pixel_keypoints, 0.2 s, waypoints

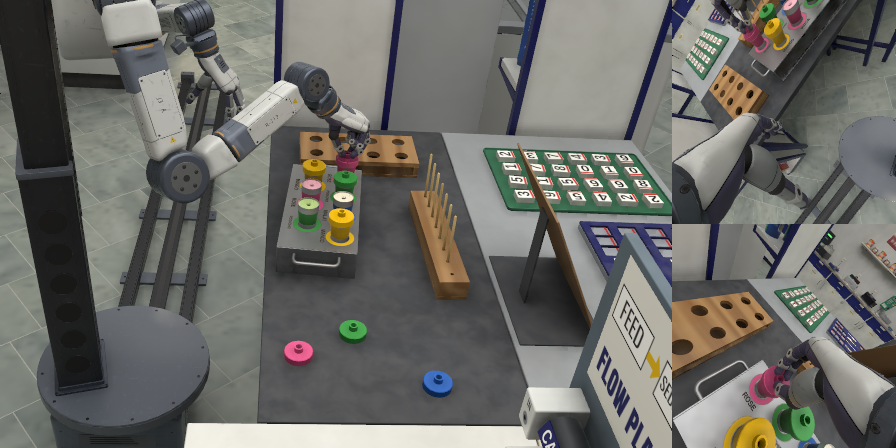R 24 -159 1663, -4 79 61, 92 -20 33, 7, tips 17 37 123, 24 60 126, 6 59 124, -11 43 55, -22 42 50. L -297 -271 1797, -34 71 61, -89 -46 3, 96, tips 15 12 123, 21 -106 124, 4 -106 125, -13 -107 122, -28 -104 102. Base. Camera 953, 7 -82 -57

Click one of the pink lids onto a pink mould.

R513322501505395502513393501t501505498i499496498m500497498r500500500l501499501 L388267500 B500500500
